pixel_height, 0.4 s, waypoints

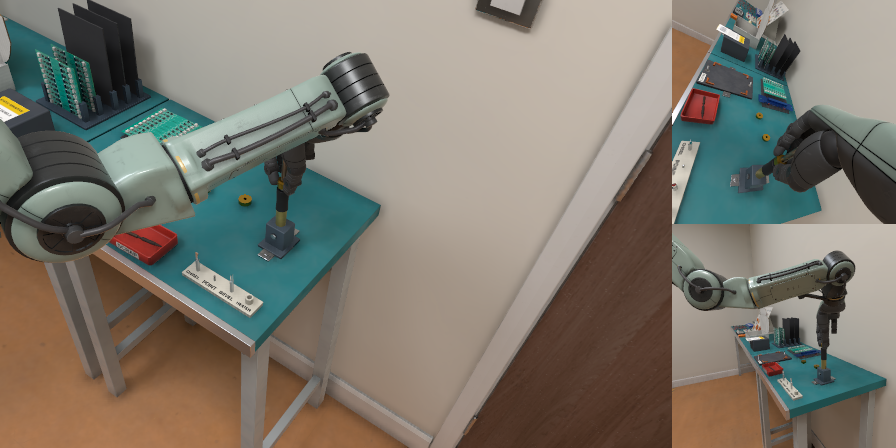R -14 551 672, 0 100 -1, -46 0 89, 8, tips 18 42 148, 31 70 149, 7 68 149, -13 49 74. Camera 702, 9 69 72, 99 -13 0

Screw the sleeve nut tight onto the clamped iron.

R283179151500573499492t504520493i498491496m500491496r500501496
